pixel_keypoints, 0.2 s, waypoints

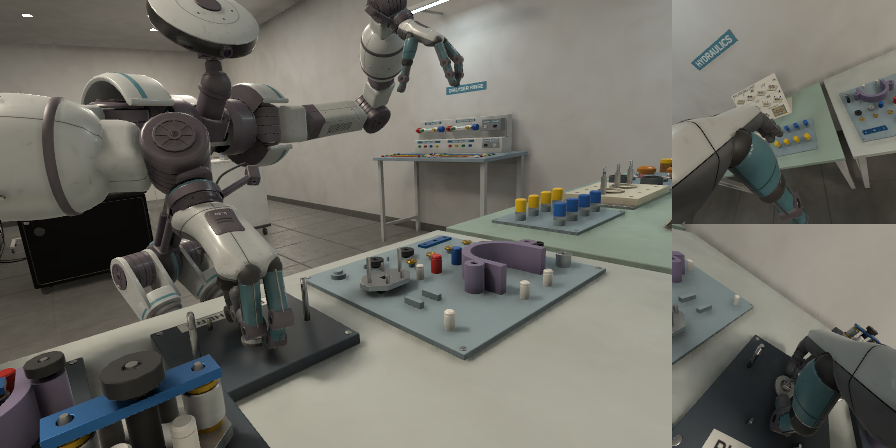R -94 137 475, 10 97 21, 60 11 -80, 22, tips 24 28 134, 25 88 136, 8 54 86. L 239 -371 1046, 8 97 23, -83 -6 55, 119, tips 22 14 152, 30 -130 154, 6 -130 154. Camera 241, -7 -97 -23

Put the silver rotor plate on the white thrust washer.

R405515496t500500500i500500499m500500506 L588215500
